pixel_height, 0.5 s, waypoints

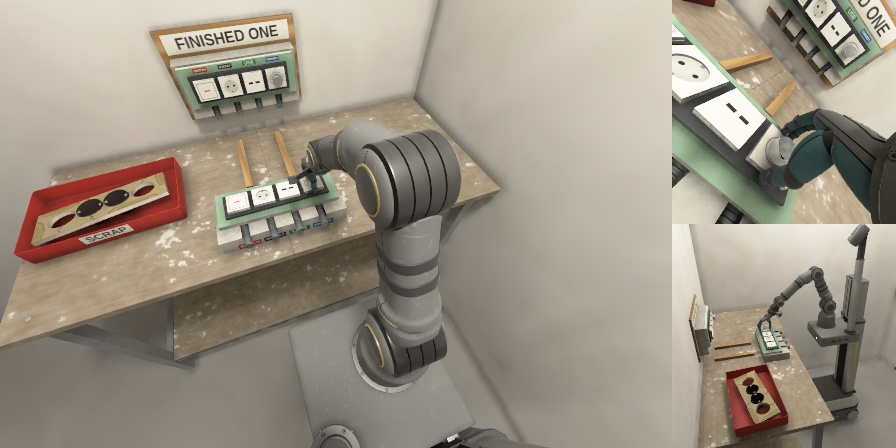R -72 556 535, -1 100 1, -34 -1 94, 53, tips 13 8 104, 19 73 105, 5 73 105. Base. Camera 642, 0 82 57, 100 0 0

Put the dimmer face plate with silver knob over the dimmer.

R310179093499500493485t504539489i499479497m499480495 B500500500
